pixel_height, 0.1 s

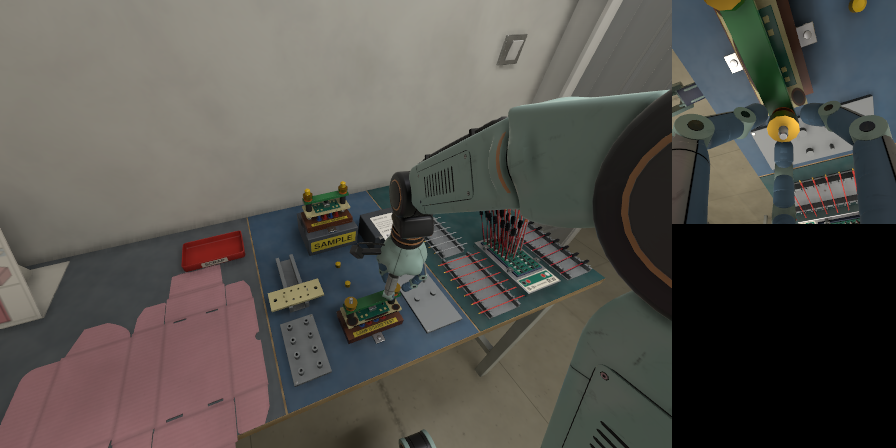R 129 500 355, 0 100 1, 48 0 88, 33, tips 0 -24 146, 21 12 147, -21 12 147. Base. Camera 611, 0 66 75, 100 0 0

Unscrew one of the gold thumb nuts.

R394285110500557500501t500500500i500500500m499500500 B500500500
